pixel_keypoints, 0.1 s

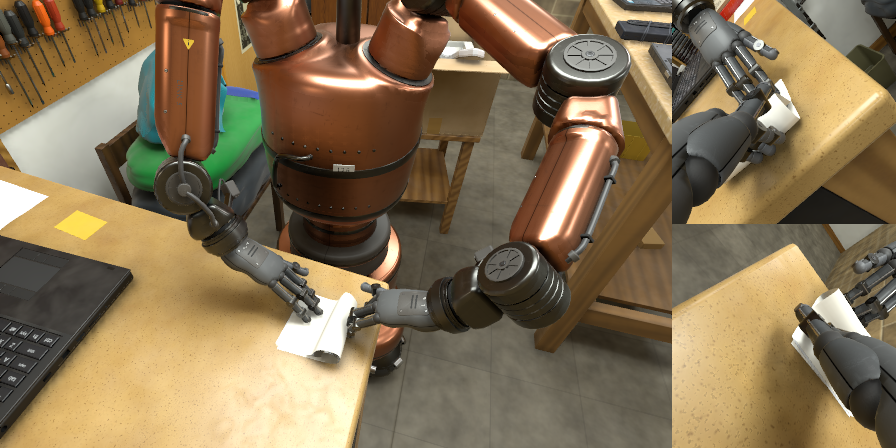R -108 108 634, -9 73 68, 94 30 -20, 23, tips 47 87 62, 21 117 86, 4 129 85, -14 118 86. L 75 149 580, -10 64 76, 97 24 -8, 0, tips 46 -87 63, 17 -88 105, 3 -88 105, -11 -90 102. Camera 1416, 2 -72 -69

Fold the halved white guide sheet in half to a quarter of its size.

R432524501422597501445609502t499500501i501499501m500499501r500500500 L570588501558656501545651501t500500500i500499499m500498499r500501500
